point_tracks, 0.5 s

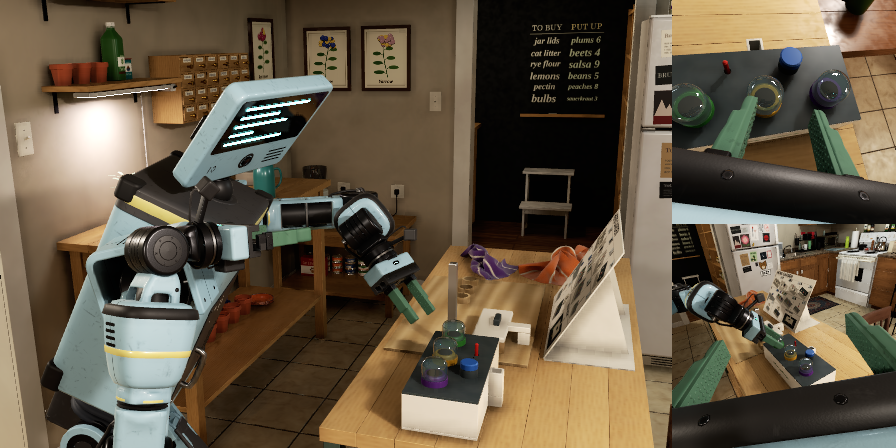R -87 15 1120, 77 -11 62, 63 3 -78, 110. L 167 175 1423, 56 79 -27, -64 20 -74, 50. Base. Camera 703, -2 -97 -24
0: (211.7, 241.8, 1.045)
1: (256.6, 230.9, 1.170)
2: (304.0, 233.9, 1.069)
10: (384.3, 262.8, 1.455)
11: (409.3, 316.3, 1.397)
12: (428.5, 306.0, 1.449)
base: (0.000, 0.000, 0.000)

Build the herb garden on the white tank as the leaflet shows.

0: (211.9, 242.1, 1.045)
1: (256.9, 231.2, 1.170)
2: (304.2, 234.3, 1.069)
10: (385.6, 246.9, 1.551)
11: (415.7, 294.3, 1.501)
12: (428.3, 284.4, 1.560)
